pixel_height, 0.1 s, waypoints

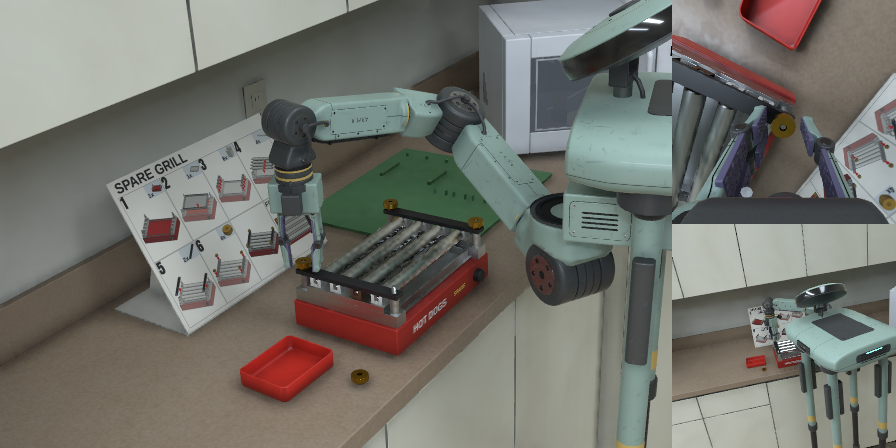R -113 760 1512, 0 100 0, -99 0 15, 40. Base. Camera 894, -3 42 91, 100 7 0

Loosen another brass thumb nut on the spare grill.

R301256133500499500460 B500500500
